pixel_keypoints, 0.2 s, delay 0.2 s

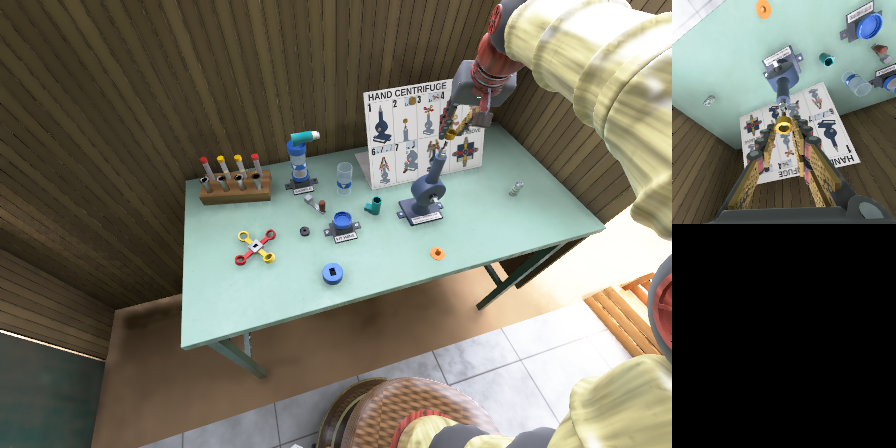R 269 -222 651, 6 18 98, -99 -11 8, 26. Base. Camera 710, 0 -58 -81

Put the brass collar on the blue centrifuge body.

R635311513622361511606359510
